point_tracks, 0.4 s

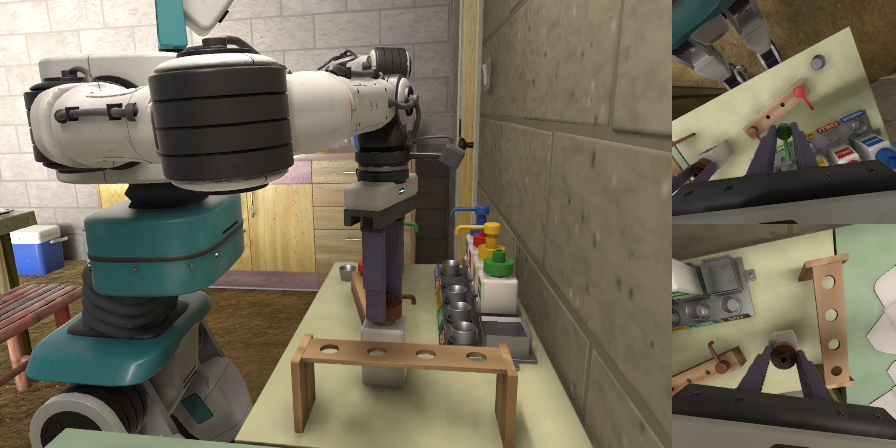R 64 105 641, 3 97 23, -48 21 -85, 45. L 86 -8 864, 0 97 23, 47 -20 86, 26. Base. Camera 359, -3 -97 -23
0: (382.6, 213.9, 0.614)
1: (393.0, 294.4, 0.669)
2: (373.5, 312.0, 0.614)
10: (385.0, 150.4, 0.836)
11: (388.0, 216.1, 0.883)
12: (378.1, 221.0, 0.844)
base: (0.000, 0.000, 0.000)

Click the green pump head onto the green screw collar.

0: (382.4, 217.1, 0.615)
1: (403.2, 304.3, 0.645)
2: (362.1, 307.3, 0.639)
10: (422.5, 140.3, 0.802)
11: (425.8, 211.3, 0.831)
12: (414.3, 211.8, 0.828)
